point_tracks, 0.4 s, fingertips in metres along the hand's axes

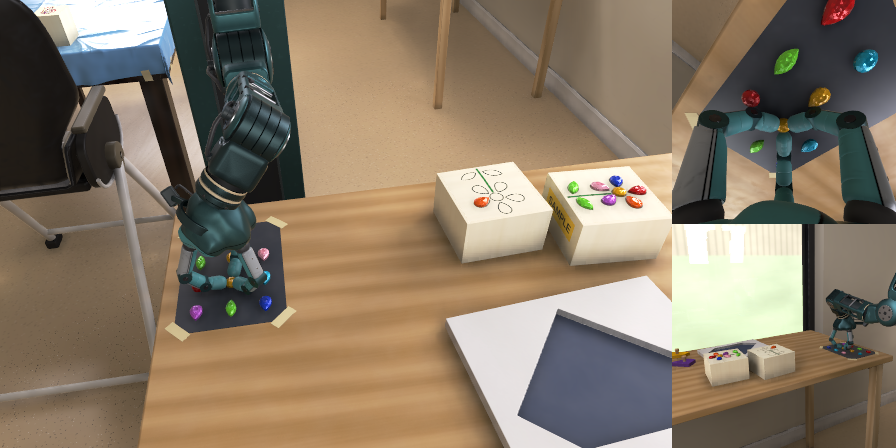R -149 85 748, 4 76 64, 92 -29 28, 12, tips 0 -15 136, 12 7 136, -13 7 136. Base. Camera 1299, -5 -76 -64
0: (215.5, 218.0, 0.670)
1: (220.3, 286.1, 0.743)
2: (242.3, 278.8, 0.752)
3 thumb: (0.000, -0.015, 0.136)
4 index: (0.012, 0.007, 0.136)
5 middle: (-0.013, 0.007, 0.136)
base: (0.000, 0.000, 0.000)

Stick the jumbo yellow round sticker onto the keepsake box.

0: (214.4, 200.6, 0.653)
1: (223.9, 270.7, 0.727)
2: (237.8, 266.2, 0.733)
3 thumb: (0.000, -0.010, 0.133)
4 index: (0.006, 0.004, 0.132)
5 middle: (-0.007, 0.003, 0.132)
